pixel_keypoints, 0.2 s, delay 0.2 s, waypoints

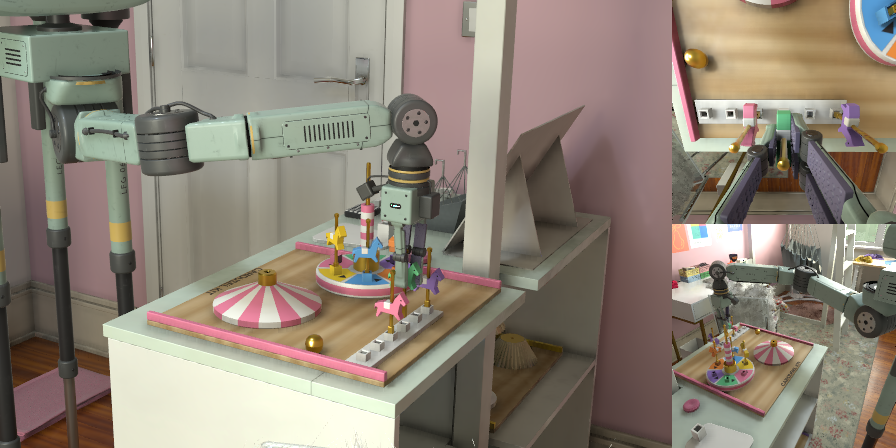R 108 78 1485, -2 96 28, 51 -24 83, 13. Base. Camera 1364, 1 -96 -28

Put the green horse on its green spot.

R575380538567490544577487532 B499500500
